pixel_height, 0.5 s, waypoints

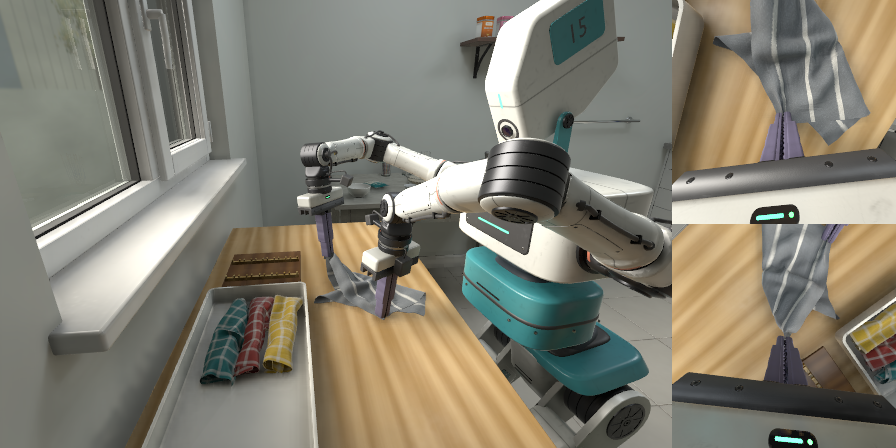R -29 402 886, 10 99 -8, -64 0 -77, 2. L 99 469 703, -9 99 11, 79 0 61, 2. Base. Camera 485, -1 34 94, 100 1 0

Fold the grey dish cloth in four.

R330248091501507501498 L388301045500500500498 B500500500
